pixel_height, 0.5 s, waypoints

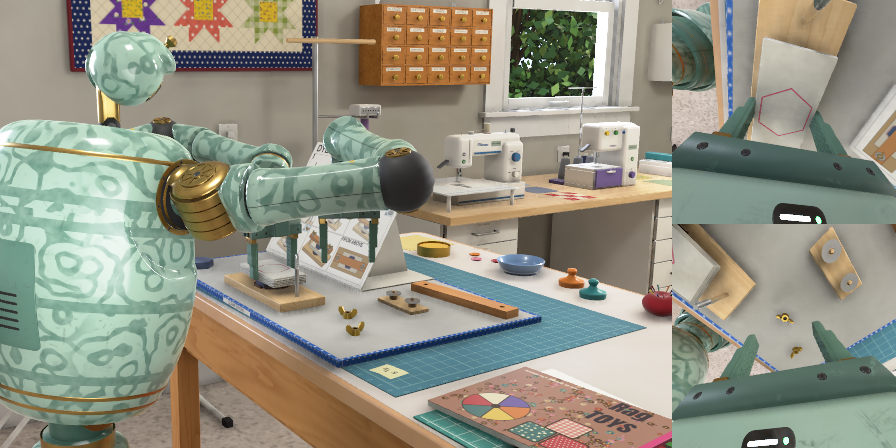R 24 354 1484, 0 100 0, 100 0 4, 76. L -125 418 1623, 1 100 1, 85 -1 53, 73. Base. Camera 484, 0 20 98, 100 -1 0

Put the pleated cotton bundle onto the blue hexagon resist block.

R347254130 L272269065500500500521 B500500500
